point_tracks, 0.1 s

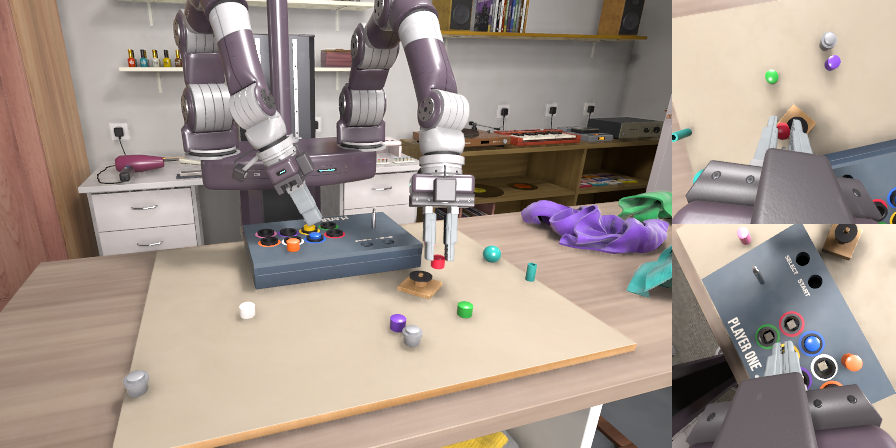R -44 -15 809, 45 84 31, -2 35 -94, 4. L 164 46 680, -3 100 -1, -100 -3 8, 20. Base. Camera 353, 0 -94 -34
0: (280.7, 158.9, 0.772)
1: (312.1, 213.1, 0.820)
2: (311.2, 217.4, 0.797)
10: (440.1, 176.4, 0.681)
11: (425.4, 251.5, 0.681)
12: (451.1, 252.3, 0.678)
base: (0.000, 0.000, 0.000)

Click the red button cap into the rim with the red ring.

0: (280.2, 166.8, 0.779)
1: (311.4, 219.9, 0.828)
2: (310.4, 224.8, 0.802)
10: (418.2, 165.4, 0.701)
11: (406.2, 238.0, 0.703)
12: (418.6, 239.0, 0.698)
